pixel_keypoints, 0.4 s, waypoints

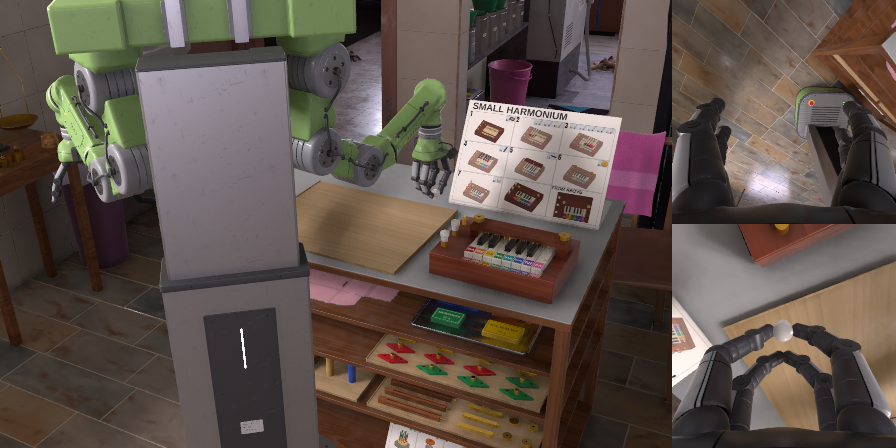R 249 -90 1971, 6 90 43, -77 31 -56, 16, tips 18 -17 146, 18 16 146, -18 4 146, -18 -6 146. L -623 -78 1870, 4 89 45, 99 -10 13, 126, tips 18 74 147, 18 -74 147, -18 -74 147, -18 74 147. Base. Camera 1715, -4 -89 -45

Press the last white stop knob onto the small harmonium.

R626394466628460461620461471t500509497i500486494m500483491r500517492 L243385500 B500500500
